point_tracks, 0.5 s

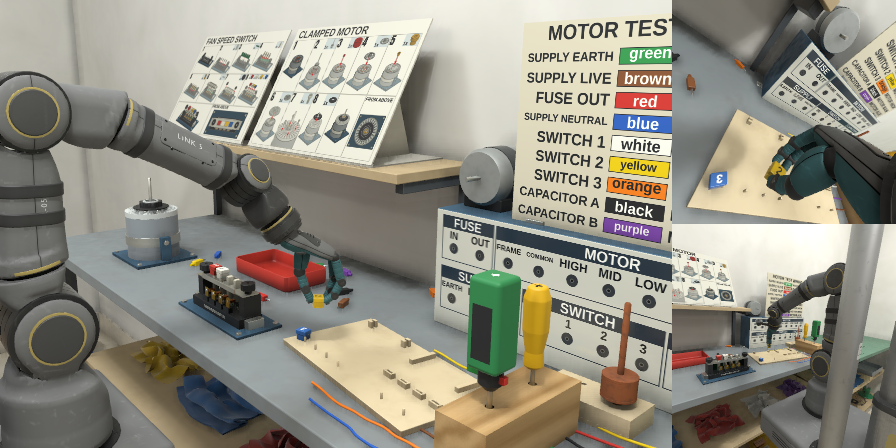R -29 113 1015, 1 97 23, 100 -3 9, 12, tips 13 28 104, 20 53 106, 6 53 105. Base. Camera 442, 0 -97 -23
0: (315.5, 220.3, 0.987)
1: (306.4, 295.2, 1.014)
2: (327.0, 294.4, 1.016)
3: (0.013, 0.028, 0.104)
4: (0.020, 0.053, 0.106)
5: (0.006, 0.053, 0.105)
base: (0.000, 0.000, 0.000)

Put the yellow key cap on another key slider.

0: (258.5, 197.9, 1.073)
1: (255.0, 267.8, 1.097)
2: (266.2, 266.3, 1.105)
3: (0.014, 0.042, 0.100)
4: (0.019, 0.046, 0.104)
5: (0.005, 0.047, 0.102)
